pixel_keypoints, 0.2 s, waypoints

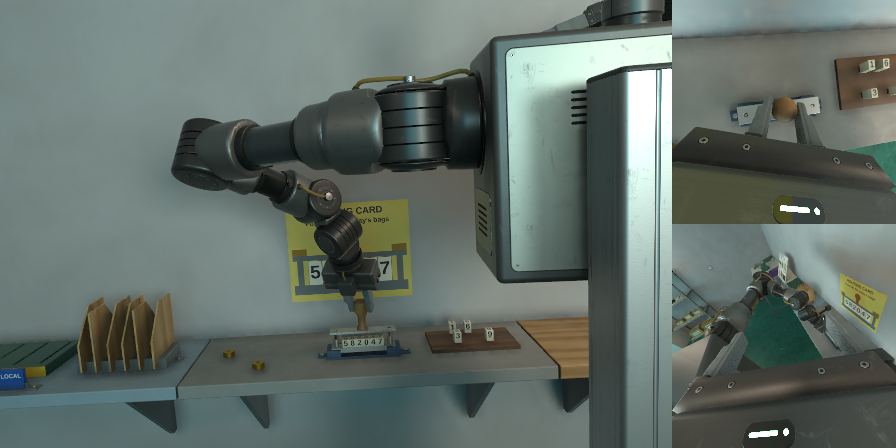R 339 -286 914, -92 33 22, 24 3 97, 110. L 54 177 1201, 24 76 60, 94 -2 -35, 31. Base. Camera 451, -7 -99 -13

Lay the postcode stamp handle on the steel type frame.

R776197500 L511565501533623502515622499 B500500500
